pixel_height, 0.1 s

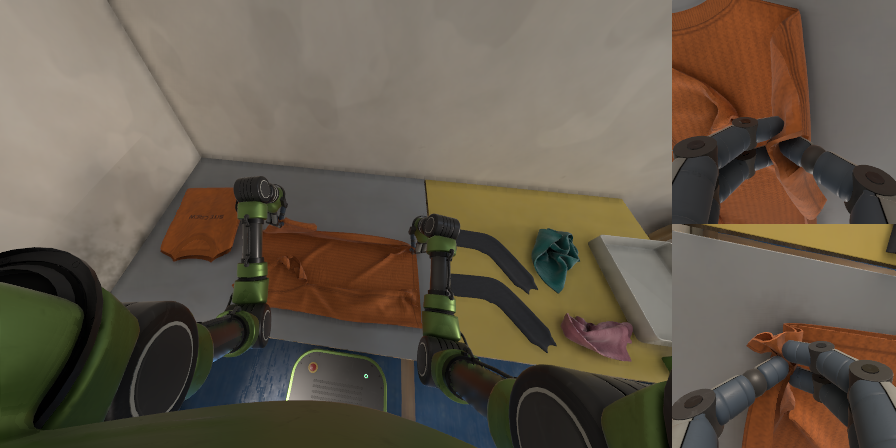R 298 802 432, 1 100 -4, 13 -4 -99, 0, tips 0 -5 140, 12 7 144, -12 9 145. L -203 708 490, -1 100 -4, 36 4 93, 0, tips 0 5 140, 12 -8 144, -12 -8 144. Base. Head 8 56. Camera 853, 0 83 56, 100 0 0

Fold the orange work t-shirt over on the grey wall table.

R413248052501500500500t500519489i500483491m500481491 L277227139501501500500t500482489i500517491m500517491 B500500500
